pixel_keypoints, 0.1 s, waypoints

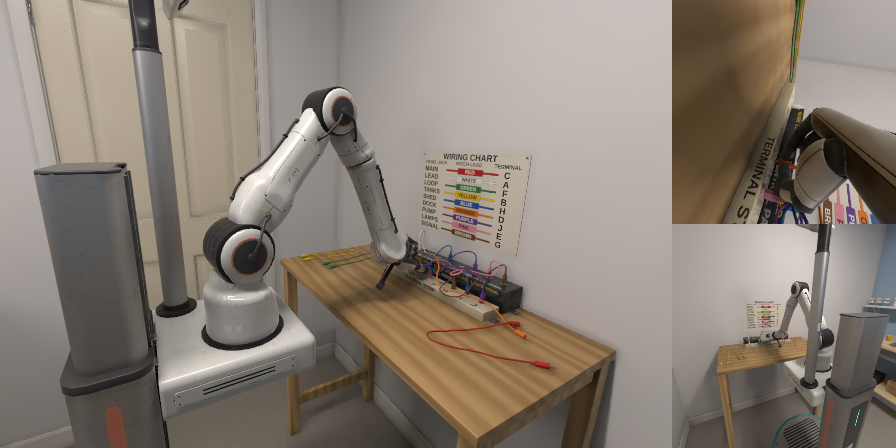R 303 156 1159, 81 41 42, -33 -28 90, 0, tips 23 53 155, 26 79 157, 10 64 90, -14 61 80, -32 59 72. Base. Camera 472, 1 -97 -24

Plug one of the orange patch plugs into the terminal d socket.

R558548499584567499580564499t504513494i503488493m500500500r500501499l501500500 B500500500
